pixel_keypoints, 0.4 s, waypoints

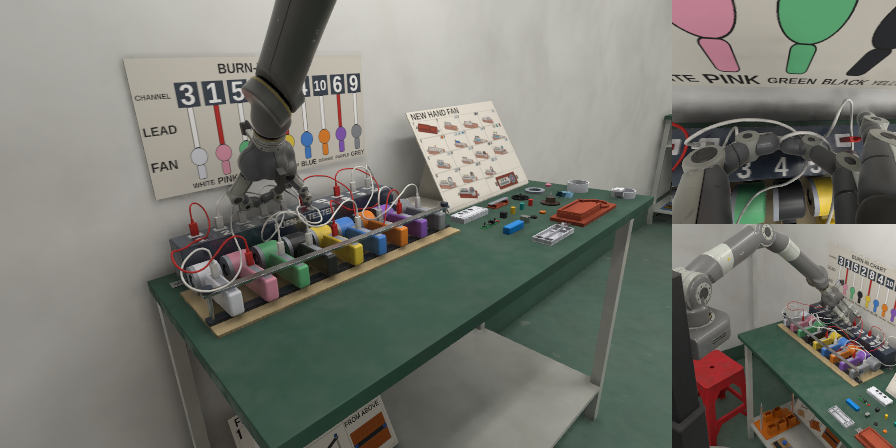R -163 -49 860, -21 60 77, 83 -31 47, 0, tips 0 -18 159, 30 102 173, 0 5 157, -30 98 175. Base. Camera 341, -7 -94 -33

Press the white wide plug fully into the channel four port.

R432415506423475503433469507t500508495i500496502m500494498r500497501 B500500500
